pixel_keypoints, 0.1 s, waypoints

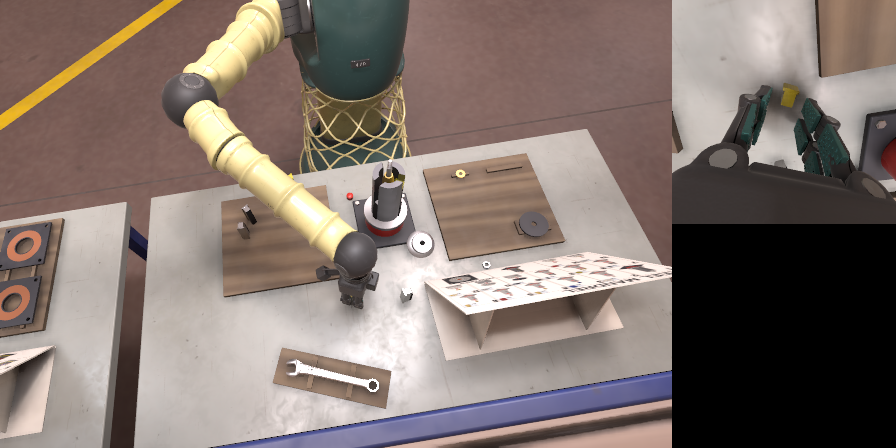R 49 164 990, 6 46 89, 33 -85 42, 42. Base. Camera 993, -6 -45 -89

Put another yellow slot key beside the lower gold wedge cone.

R518574500517607507521591493 B500500500
